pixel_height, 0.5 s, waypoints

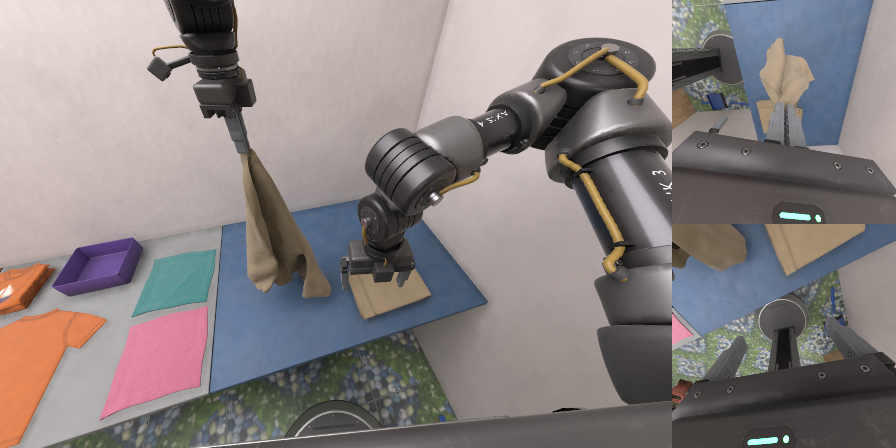R 80 437 248, 0 100 0, 100 0 7, 110. L -188 212 427, 0 100 0, 1 0 100, 3. Base. Camera 801, 0 72 70, 100 0 0

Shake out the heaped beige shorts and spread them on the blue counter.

R373274393 L237131617500501500498
